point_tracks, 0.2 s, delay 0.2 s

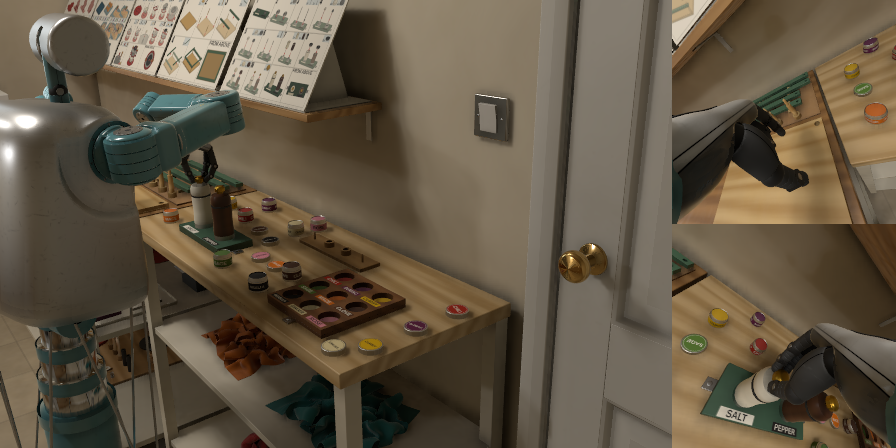R -363 -125 1867, 5 94 34, 93 -17 33, 15, tips 15 28 124, 23 54 125, 5 60 126. L -656 -186 2017, 12 95 29, -54 31 -78, 43, tips 15 -7 125, 15 -86 125, 6 -44 74. Base. Camera 656, -4 -94 -34
0: (193.6, 131.9, 1.826)
1: (192.3, 177.1, 1.861)
2: (205.3, 175.3, 1.873)
3: (0.015, 0.028, 0.124)
4: (0.023, 0.054, 0.125)
5: (0.005, 0.060, 0.126)
10: (98.2, 117.0, 1.983)
11: (98.5, 161.0, 1.993)
12: (116.0, 155.8, 2.042)
13: (0.015, -0.007, 0.125)
14: (0.015, -0.086, 0.125)
15: (0.006, -0.044, 0.074)
base: (0.000, 0.000, 0.000)

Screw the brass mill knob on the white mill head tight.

0: (192.6, 132.0, 1.826)
1: (193.8, 176.9, 1.862)
2: (201.3, 175.9, 1.869)
3: (0.017, 0.046, 0.118)
4: (0.021, 0.044, 0.121)
5: (0.005, 0.044, 0.118)
10: (97.9, 116.9, 1.982)
11: (98.2, 160.9, 1.992)
12: (115.8, 155.7, 2.041)
15: (0.006, -0.044, 0.075)
